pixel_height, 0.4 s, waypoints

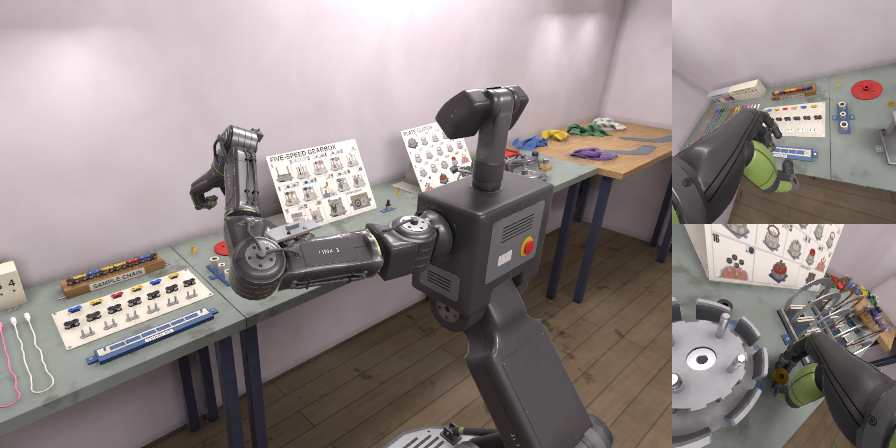R 553 746 1816, 0 100 1, 21 -1 98, 20, tips 15 27 124, 24 61 126, 6 62 125, -9 40 59, -21 40 53. L -284 448 1043, 6 98 17, 94 0 -35, 23, tips 17 -20 107, 16 -73 108, 6 -44 74, -10 -40 66, -22 -39 60. Base. Camera 769, 0 42 91, 100 1 0

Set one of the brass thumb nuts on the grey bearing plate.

R470199039500500500485t502519495i498490497m500491496r499502498l500501499 L218211321500500500501t500500500i500500500m500500500l501500499 B500500500
